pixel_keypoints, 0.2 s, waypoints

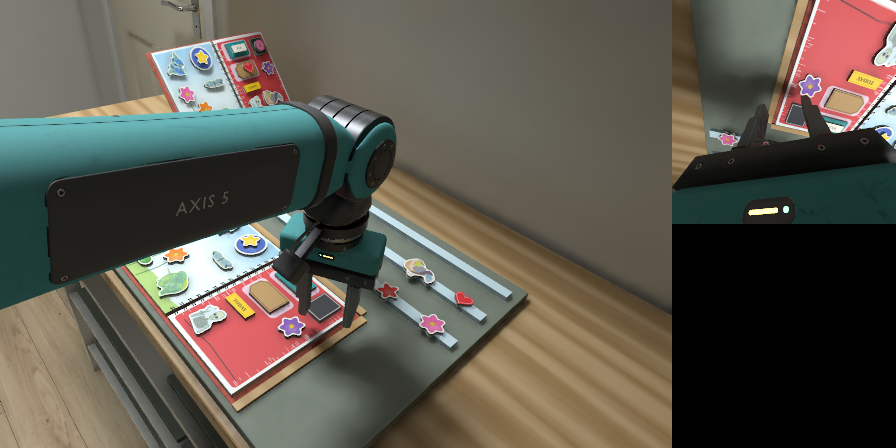R -12 107 570, -8 80 59, -95 -24 19, 46. Camera 492, 9 -81 -59

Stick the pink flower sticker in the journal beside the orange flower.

R586508539594629533544608533
